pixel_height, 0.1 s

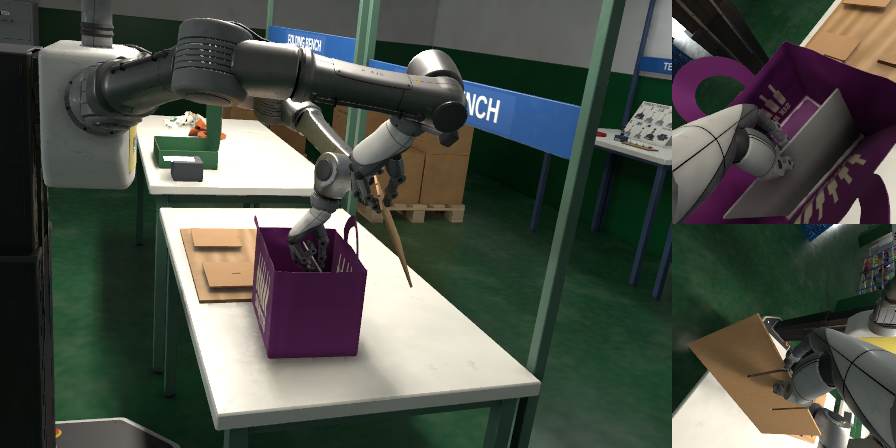R 108 283 1087, 24 84 48, -94 33 -10, 0, tips 17 43 134, 26 58 135, 7 58 135, -11 47 60. L 11 533 1401, 39 92 2, 92 -39 -1, 0, tips 18 -44 133, 25 -62 134, 6 -57 135, -12 -47 60. Base. Camera 689, 3 29 96, 99 -10 0

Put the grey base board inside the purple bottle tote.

R381200406t493518492i499493498m499493497r500499500 L316268148500500499500t498496499i500502500m500502499r500501500 B500500500
